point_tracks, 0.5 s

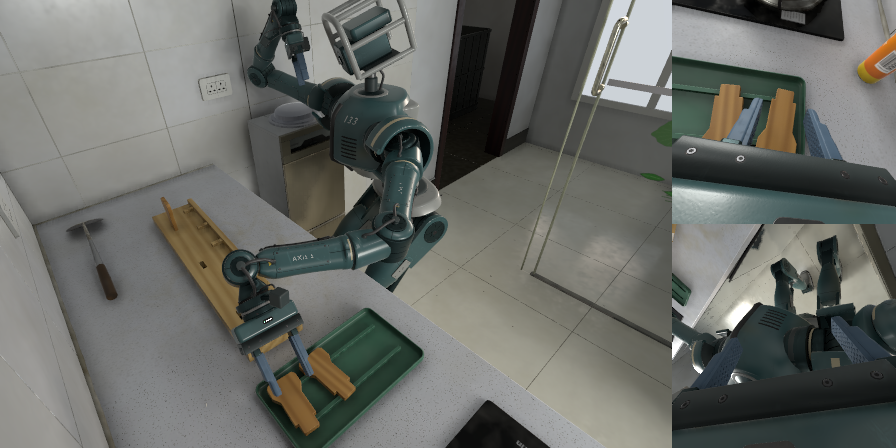R -104 -457 1196, 25 94 25, -18 -21 96, 110. L -76 264 650, 45 89 -11, -81 35 -46, 52. Base. Camera 1057, -3 -81 -58
0: (291.5, 37.4, 1.166)
1: (304.3, 74.3, 1.133)
2: (300.2, 80.9, 1.258)
10: (260.7, 313.3, 0.663)
11: (272.0, 388.9, 0.633)
12: (308.3, 366.2, 0.667)
base: (0.000, 0.000, 0.000)

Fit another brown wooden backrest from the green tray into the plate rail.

0: (291.6, 37.4, 1.166)
1: (304.3, 74.3, 1.133)
2: (300.2, 80.9, 1.258)
10: (263.1, 322.6, 0.671)
11: (274.2, 397.9, 0.640)
12: (310.2, 375.1, 0.673)
